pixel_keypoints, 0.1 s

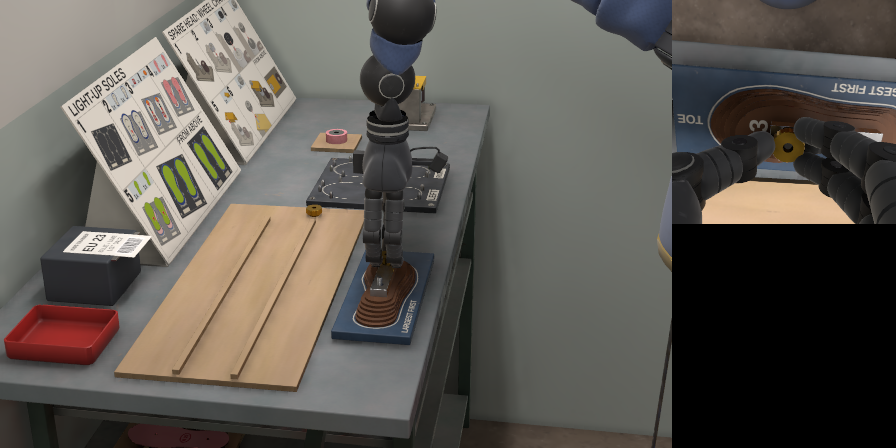R 77 38 1666, 2 91 41, -18 41 -89, 15, tips 0 -19 176, 15 17 178, -15 19 177. Camera 789, -3 -91 -41

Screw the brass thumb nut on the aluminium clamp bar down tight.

R550425499554532495547540504t500511496i500491497m500493498
